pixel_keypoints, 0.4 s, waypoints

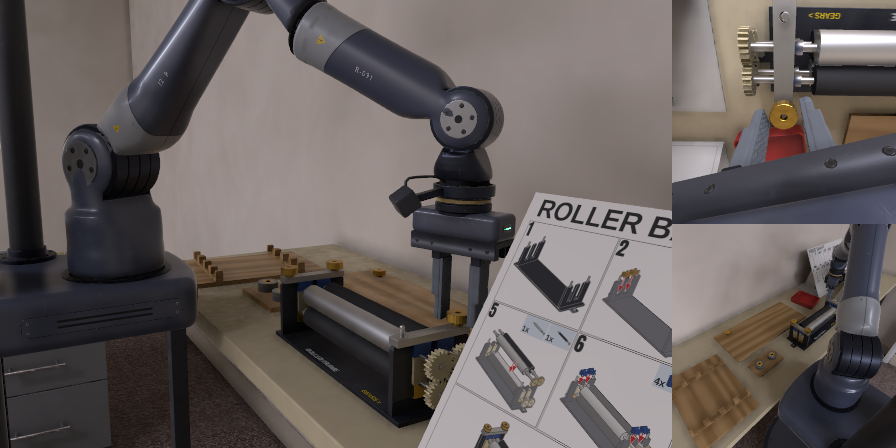R 144 103 713, -1 99 17, -73 -12 67, 34. Base. Camera 337, 0 -99 -17

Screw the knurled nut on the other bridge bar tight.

R625479499642628531598630469 B500500500
